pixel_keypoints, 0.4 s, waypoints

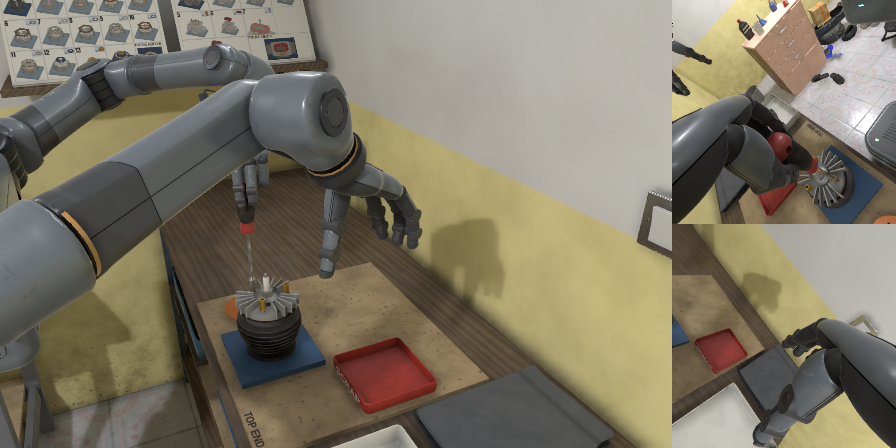R 30 31 680, 1 90 44, 68 -33 66, 96, tips 17 -13 122, 29 106 123, 6 107 125, -18 107 121. L -162 -52 1013, 1 90 44, -11 -43 89, 24, tips 16 -27 123, 26 -71 125, 6 -65 123, -13 -40 64. Base. Camera 738, -2 -90 -43

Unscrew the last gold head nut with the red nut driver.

R521395502489562501550511501t500500500i500500500m500500500r500500500 L405360500404453488416458512t502488497i499511497m500502499r500500495 B500500500
